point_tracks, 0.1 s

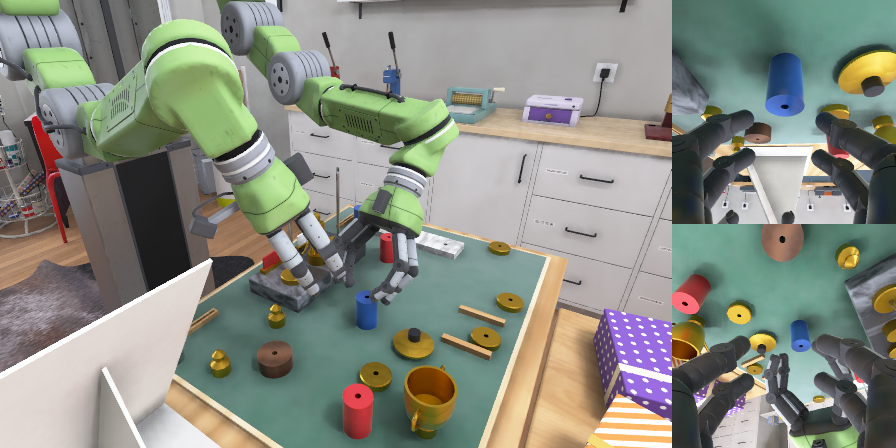R -28 50 499, 41 73 55, -39 -41 83, 53, tips 19 -35 147, 18 35 147, -18 34 146, -18 -35 147. L 39 89 578, -39 92 -7, 77 28 -58, 50, tips 18 33 147, 18 -33 147, -18 -33 147, -18 33 147. Base. Camera 424, -1 -90 -45
0: (264.9, 188.6, 0.433)
1: (323.6, 277.4, 0.468)
2: (303.5, 248.9, 0.529)
3: (0.019, -0.035, 0.147)
4: (0.018, 0.035, 0.147)
5: (-0.018, 0.034, 0.146)
6: (-0.018, -0.035, 0.147)
10: (392.7, 208.6, 0.586)
11: (381.9, 293.0, 0.558)
12: (343.2, 275.3, 0.598)
13: (0.018, 0.033, 0.147)
14: (0.018, -0.033, 0.147)
15: (-0.018, -0.033, 0.147)
16: (-0.018, 0.033, 0.147)
base: (0.000, 0.000, 0.000)

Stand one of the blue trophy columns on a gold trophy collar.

0: (264.6, 188.2, 0.432)
1: (323.4, 277.2, 0.468)
2: (303.2, 248.4, 0.529)
3: (0.019, -0.036, 0.147)
6: (-0.018, -0.034, 0.147)
10: (392.6, 215.7, 0.592)
11: (379.1, 298.3, 0.566)
12: (346.2, 283.0, 0.601)
13: (0.018, 0.031, 0.147)
14: (0.018, -0.030, 0.147)
15: (-0.018, -0.030, 0.147)
16: (-0.018, 0.031, 0.147)
